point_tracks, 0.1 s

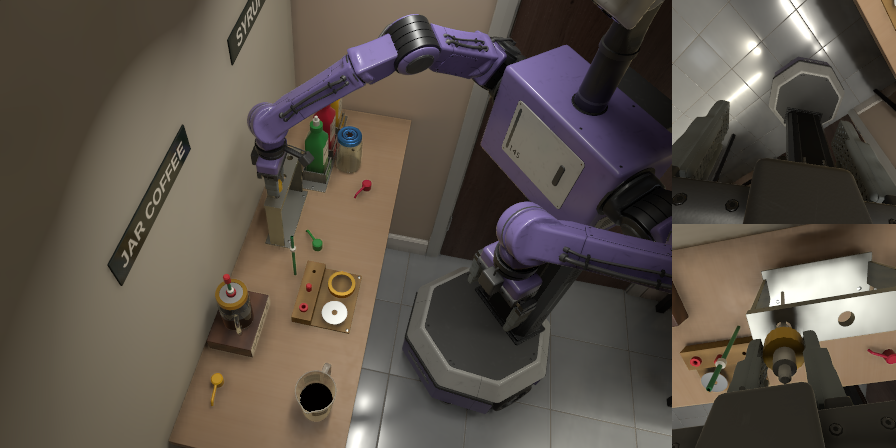R -147 -96 1344, -1 57 82, 20 -81 56, 35. L 278 132 972, -1 57 82, -46 -73 50, 94. Base. Camera 1280, 1 -57 -82
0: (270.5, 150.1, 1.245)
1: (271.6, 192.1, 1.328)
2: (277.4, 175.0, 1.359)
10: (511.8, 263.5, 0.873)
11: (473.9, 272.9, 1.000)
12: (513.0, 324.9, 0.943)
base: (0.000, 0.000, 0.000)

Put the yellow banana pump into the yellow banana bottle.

0: (267.8, 128.8, 1.189)
1: (270.3, 172.5, 1.275)
2: (274.1, 158.1, 1.300)
10: (512.3, 263.2, 0.873)
11: (474.2, 272.7, 1.000)
12: (513.4, 324.7, 0.943)
